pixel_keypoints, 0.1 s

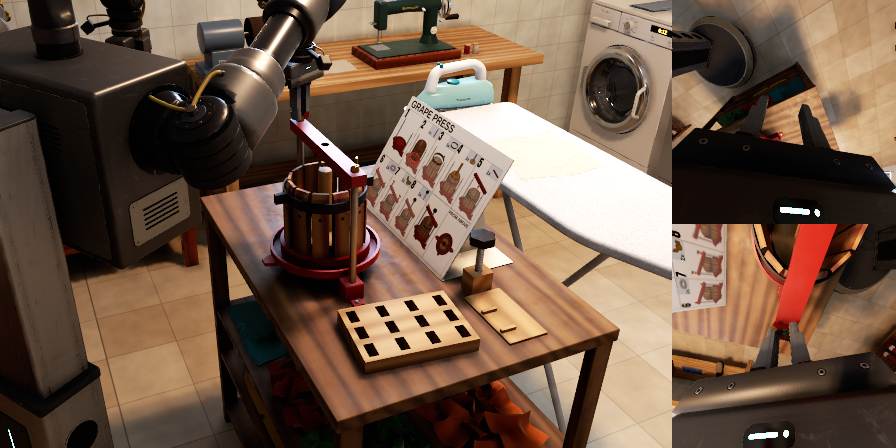R -79 -244 1564, -1 87 49, -60 39 -70, 16. L -451 -306 1595, -1 87 50, 28 -48 83, 44. Base. Camera 1681, 1 -87 -50

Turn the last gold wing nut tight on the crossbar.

R462253500467332496460335504 L292215500306288500292302500 B500500500
